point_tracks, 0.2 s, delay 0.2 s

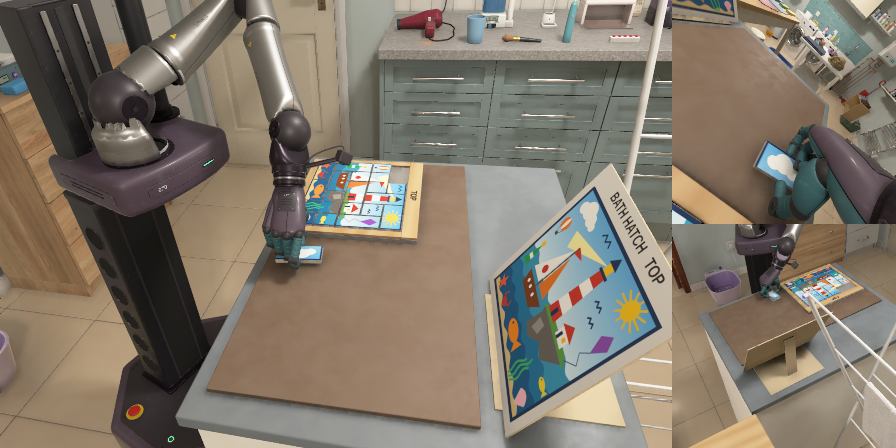R -70 65 893, 5 81 58, -10 58 -81, 22, tips 16 21 106, 17 72 107, 6 43 71, -10 40 63, -21 39 57. Camera 579, -5 -81 -58
0: (291.7, 204.3, 0.823)
1: (300.1, 249.9, 0.910)
2: (296.5, 264.1, 0.876)
3: (0.016, 0.021, 0.106)
4: (0.017, 0.072, 0.107)
5: (0.006, 0.043, 0.071)
6: (-0.010, 0.040, 0.063)
7: (-0.021, 0.039, 0.057)

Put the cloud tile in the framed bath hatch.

0: (310.7, 175.5, 0.838)
1: (315.0, 225.6, 0.918)
2: (316.4, 233.7, 0.896)
3: (0.017, 0.030, 0.104)
4: (0.018, 0.062, 0.104)
5: (0.006, 0.044, 0.067)
6: (-0.010, 0.040, 0.059)
7: (-0.021, 0.039, 0.053)
